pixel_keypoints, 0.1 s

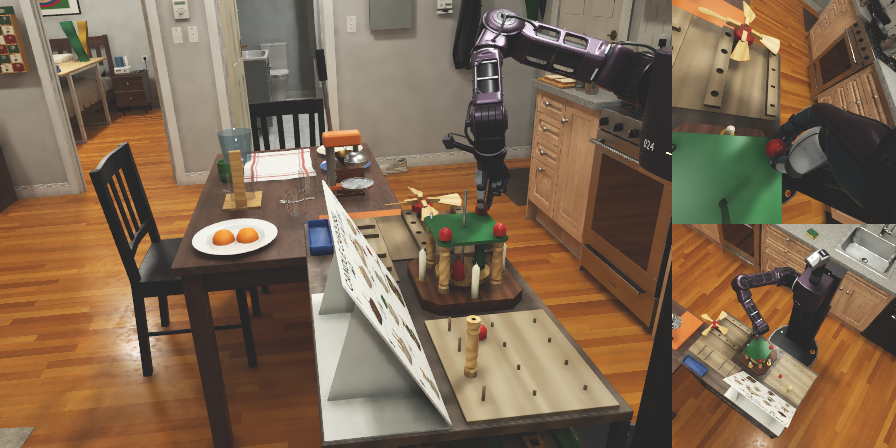R 319 -41 1166, -7 98 18, 47 -12 87, 19, tips 12 23 104, 20 55 106, 5 54 105, -8 36 48, -18 34 43. Base. Camera 617, -5 -91 -40

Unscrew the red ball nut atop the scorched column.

R649389500643473505645470495t501507499i500495499m500496499r500500500l500500500 B500500500
